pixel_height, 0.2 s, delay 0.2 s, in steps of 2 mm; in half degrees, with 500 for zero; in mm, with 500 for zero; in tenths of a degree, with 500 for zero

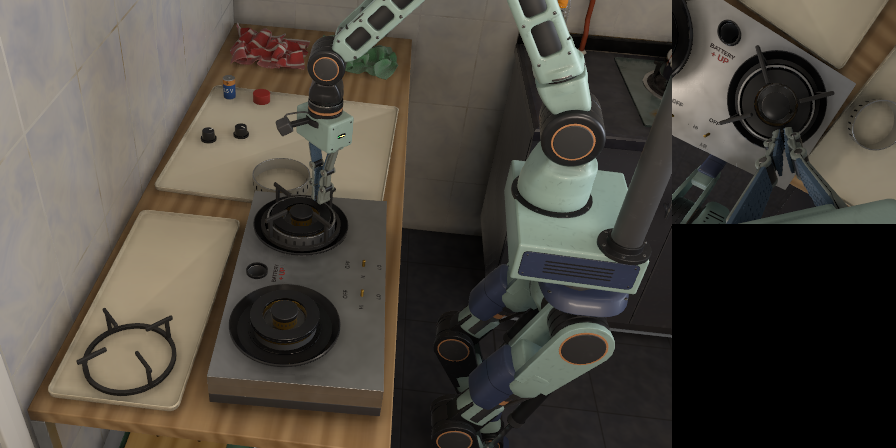R 12 836 1144, -1 100 0, -66 0 75, 5. Base. Camera 1785, 3 62 78, 100 -5 0

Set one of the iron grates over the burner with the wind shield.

R320193472500500500495
